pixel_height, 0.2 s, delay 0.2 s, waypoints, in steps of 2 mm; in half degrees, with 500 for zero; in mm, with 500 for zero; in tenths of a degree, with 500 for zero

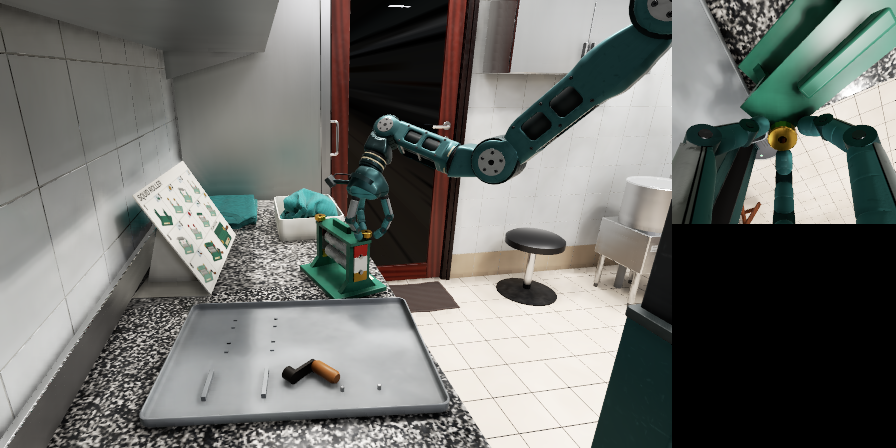R 76 351 943, 1 100 0, 72 -1 70, 34, tips 0 -26 152, 21 12 151, -22 13 152. Base. Camera 1358, 0 33 94, 100 -1 0

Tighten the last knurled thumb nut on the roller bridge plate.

R365231503500448500504t500499500i501501501m498500500 B500500500
